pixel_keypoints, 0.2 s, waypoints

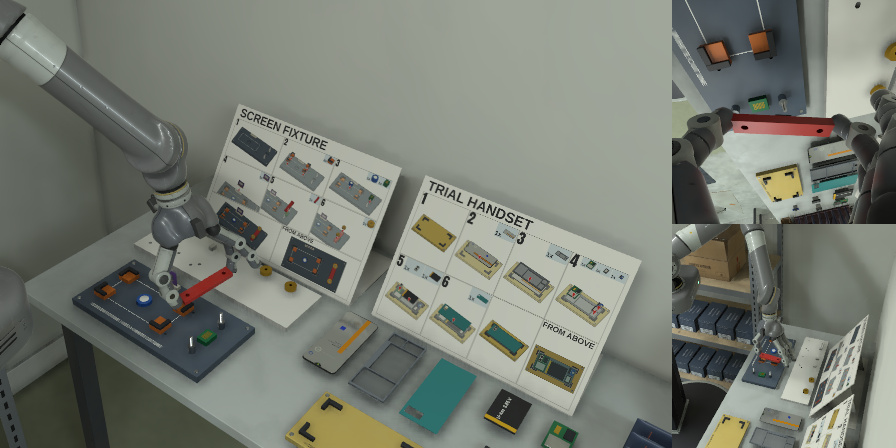R -244 103 1286, 18 83 53, 73 -47 49, 100, tips 0 -64 176, 30 95 176, 0 60 178, -30 95 176. Base. Camera 964, 8 -81 -58

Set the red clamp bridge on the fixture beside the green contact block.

R350526496345635484388589492t500518500i500500500m500475498r500501500 B500500500
